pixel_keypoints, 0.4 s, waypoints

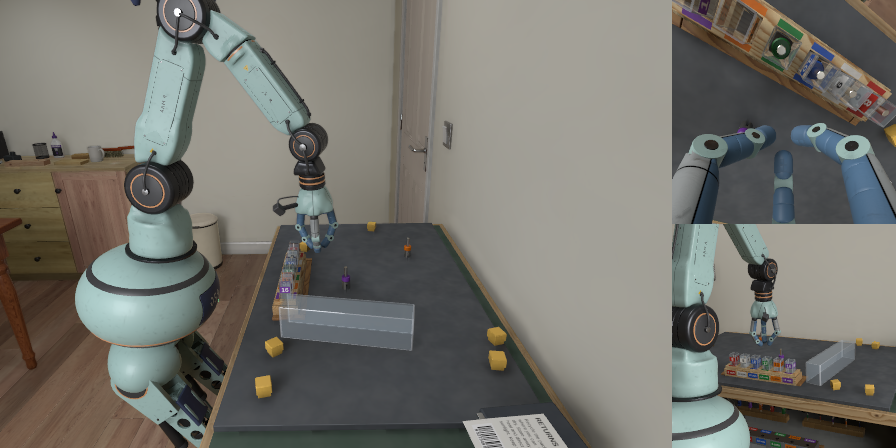R -45 49 1024, 6 91 41, -1 -41 91, 17, tips 0 -17 146, 14 8 146, -15 8 146. Base. Camera 529, -2 -93 -36

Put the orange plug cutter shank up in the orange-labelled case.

R535443579536514570534503574t500500500i500500500m499500500 B500500500
